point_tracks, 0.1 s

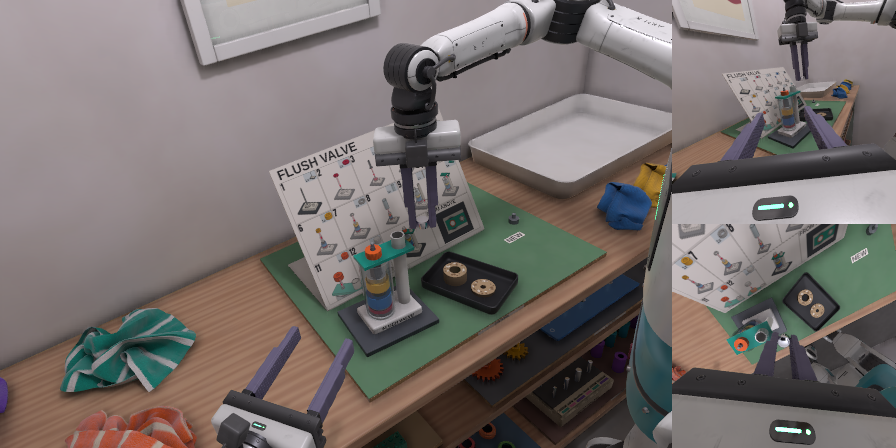R 148 -9 811, 16 82 54, 98 -6 -21, 22. L -24 171 674, 41 -55 72, 90 11 -42, 75. Base. Camera 682, -15 -82 -55
0: (416.7, 154.7, 0.746)
1: (409.2, 218.5, 0.815)
2: (433.8, 217.1, 0.807)
10: (276.1, 414.6, 0.587)
11: (348.6, 350.7, 0.654)
12: (289.6, 336.0, 0.694)
base: (0.000, 0.000, 0.000)

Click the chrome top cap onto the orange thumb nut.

0: (387.0, 152.2, 0.730)
1: (387.7, 217.2, 0.797)
2: (399.8, 216.2, 0.794)
10: (276.1, 414.7, 0.587)
11: (348.6, 350.8, 0.653)
12: (289.7, 336.0, 0.693)
